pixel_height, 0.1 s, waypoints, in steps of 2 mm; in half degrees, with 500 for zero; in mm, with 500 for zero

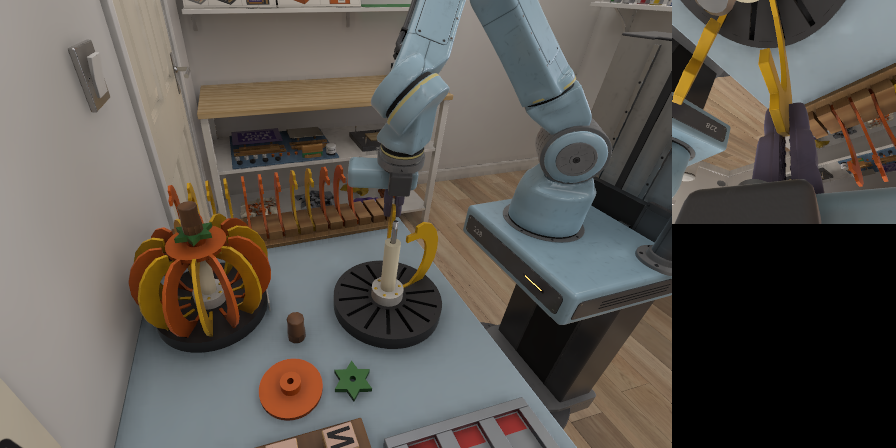R 99 317 514, 1 99 15, -100 0 9, 4. Camera 1311, 0 56 83, 100 -1 0

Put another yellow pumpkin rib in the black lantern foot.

R392213492500500500496
